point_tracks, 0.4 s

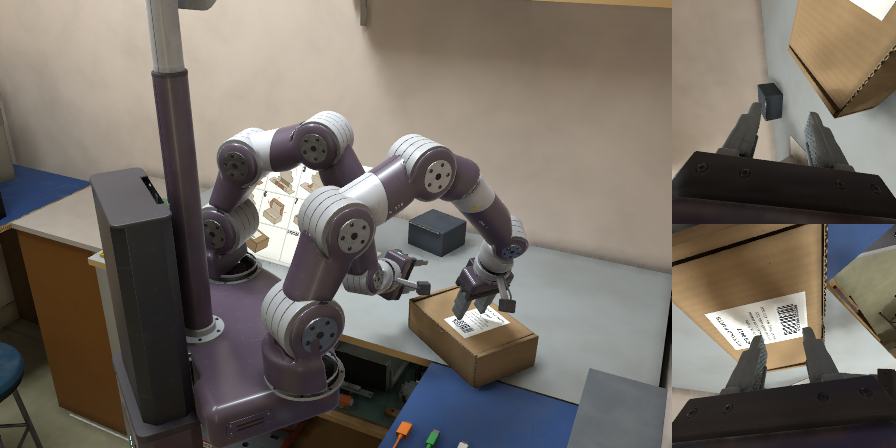R 275 173 1372, -16 67 73, -91 18 -37, 44. L 171 107 1453, 54 3 84, -37 90 21, 52. Camera 874, -1 -90 -44
0: (487.7, 271.4, 1.285)
1: (481.5, 303.8, 1.384)
2: (455.6, 310.8, 1.360)
10: (387.4, 274.2, 1.352)
11: (406.9, 287.0, 1.460)
12: (420.0, 257.5, 1.445)

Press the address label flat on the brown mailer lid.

0: (488.4, 269.3, 1.270)
1: (489.4, 308.8, 1.358)
2: (454.1, 310.0, 1.344)
10: (385.7, 250.9, 1.423)
11: (401.2, 265.1, 1.535)
12: (414.1, 234.1, 1.521)
